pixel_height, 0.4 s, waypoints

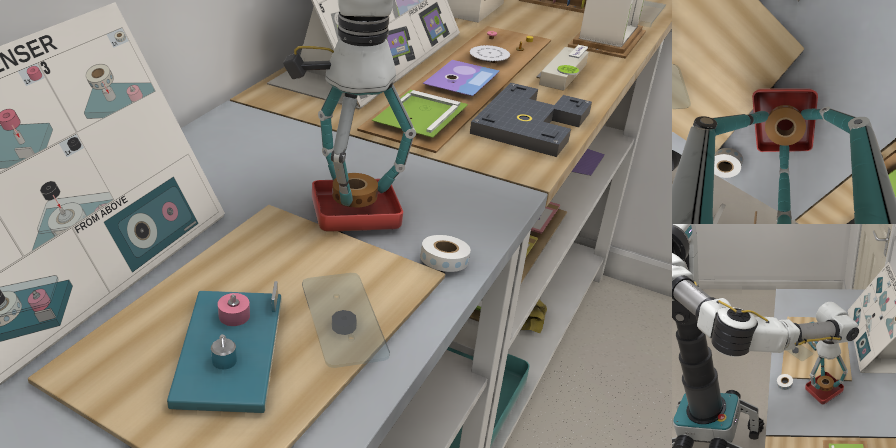R 36 544 897, -1 100 -1, 37 2 93, 55, tips 0 -32 199, 31 17 199, -29 17 199. Camera 592, 1 56 83, 100 -2 0

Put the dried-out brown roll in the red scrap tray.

R355200025497500503485t500510498i484492496m514493496
